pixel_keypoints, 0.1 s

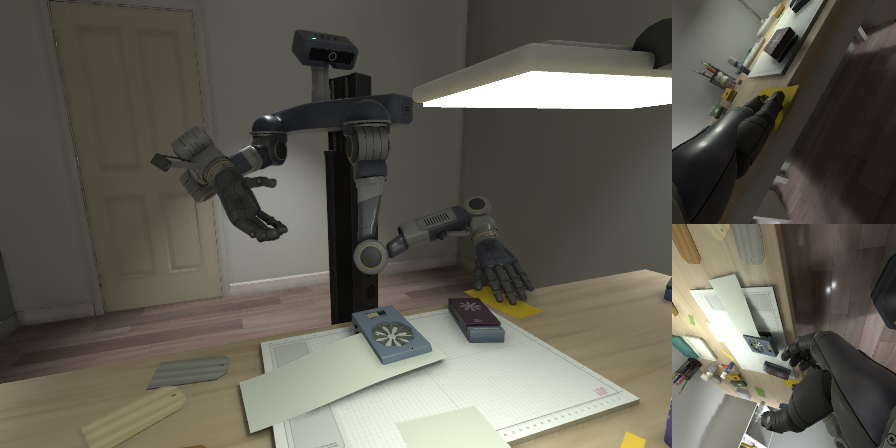R -114 -28 591, 87 7 -49, 3 98 20, 71, tips 15 4 125, 21 90 125, 4 90 125, -12 91 122, -28 92 108. L 366 173 763, 17 98 -6, 23 2 97, 29, tips 55 -104 74, 26 -144 97, 5 -153 103, -17 -145 98, -40 -121 87. Camera 1024, -3 -98 -20

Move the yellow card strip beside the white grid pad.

R388472499433435497437515499t500500500i500500500m500500500r500500500l500500500 L648535501656611495659615515t501500501i503508508m500501500r500500500l500499498
